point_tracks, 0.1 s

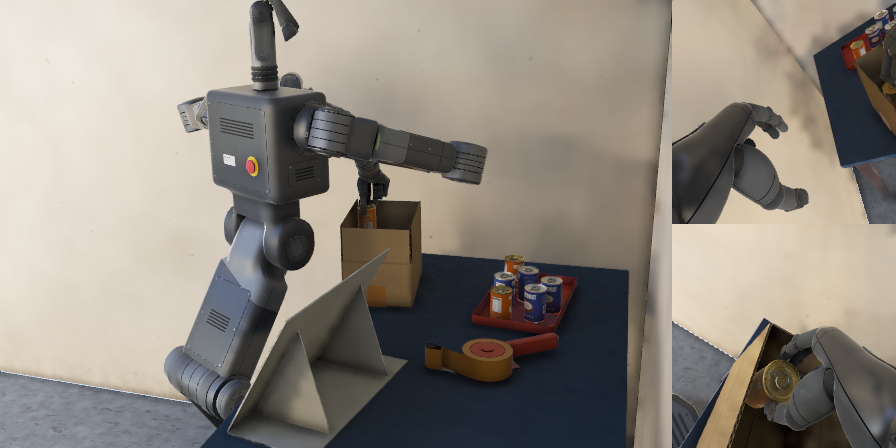R 88 -43 2199, -3 96 28, 33 -25 91, 46, tips 15 16 124, 24 77 125, 6 76 125, -10 42 56, -22 42 51. L 5 -253 2402, 21 94 28, -97 18 14, 75, tips 15 -2 124, 24 -92 125, 6 -91 125, -10 -40 66, -21 -39 59. Base. Camera 1592, -4 -95 -30
0: (368.1, 165.4, 2.166)
1: (362.9, 210.3, 2.170)
2: (369.7, 204.7, 2.229)
3: (0.015, 0.016, 0.124)
4: (0.024, 0.077, 0.125)
5: (0.006, 0.076, 0.125)
6: (-0.010, 0.042, 0.056)
7: (-0.022, 0.042, 0.051)
10: (328.4, 101.4, 2.368)
11: (321.6, 142.9, 2.408)
12: (351.9, 137.0, 2.395)
13: (0.015, -0.002, 0.124)
14: (0.024, -0.092, 0.125)
15: (0.006, -0.091, 0.125)
16: (-0.010, -0.040, 0.066)
17: (-0.021, -0.039, 0.059)
base: (0.000, 0.000, 0.000)

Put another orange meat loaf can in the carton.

0: (365.6, 183.4, 2.190)
1: (361.3, 227.1, 2.201)
2: (366.5, 222.4, 2.247)
3: (0.016, 0.039, 0.119)
4: (0.023, 0.064, 0.123)
5: (0.005, 0.064, 0.122)
6: (-0.011, 0.042, 0.056)
7: (-0.021, 0.041, 0.051)
10: (328.0, 101.5, 2.369)
11: (321.2, 143.0, 2.410)
12: (351.6, 137.1, 2.396)
14: (0.023, -0.092, 0.125)
16: (-0.010, -0.040, 0.067)
